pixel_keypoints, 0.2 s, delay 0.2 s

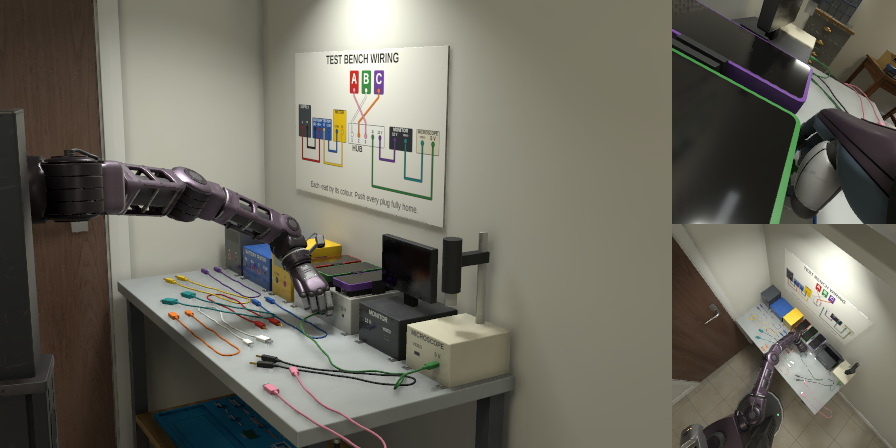R -23 194 1629, 22 94 27, 43 16 -89, 3, tips 11 28 89, 15 49 91, 6 38 53, -8 37 47, -19 35 43. Base. Camera 523, 0 -98 -19

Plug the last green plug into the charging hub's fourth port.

R476557500486632502492638499t498494500i500505500m500500500l500500500 B500500500
